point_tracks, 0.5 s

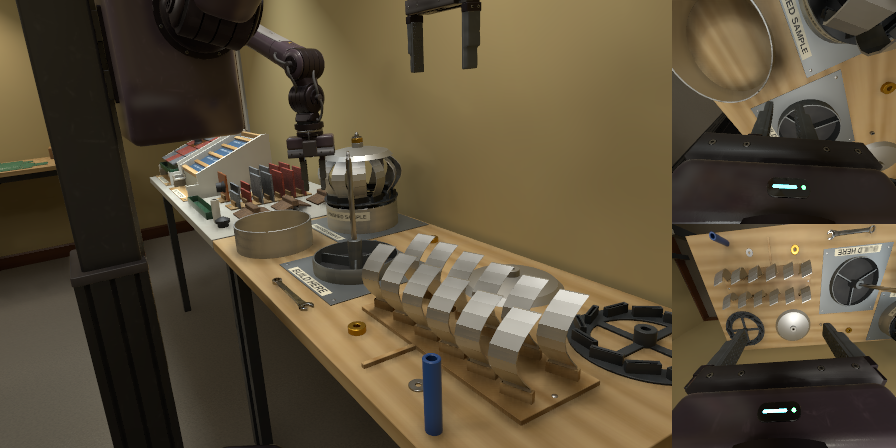R 158 -241 738, 8 95 29, -46 -22 86, 110. L -52 -95 1216, 8 95 29, 100 -7 -6, 30. Base. Camera 1183, -8 -95 -29
0: (439.0, -26.9, 0.704)
1: (471.1, 58.7, 0.683)
2: (414.4, 63.9, 0.794)
10: (309.2, 135.1, 1.181)
11: (324.1, 183.4, 1.214)
12: (303.9, 184.9, 1.217)
base: (0.000, 0.000, 0.000)

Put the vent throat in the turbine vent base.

0: (438.4, -26.8, 0.704)
1: (470.5, 58.8, 0.683)
2: (413.9, 64.0, 0.795)
10: (295.0, 158.1, 1.208)
11: (308.2, 206.2, 1.229)
12: (292.1, 204.9, 1.255)
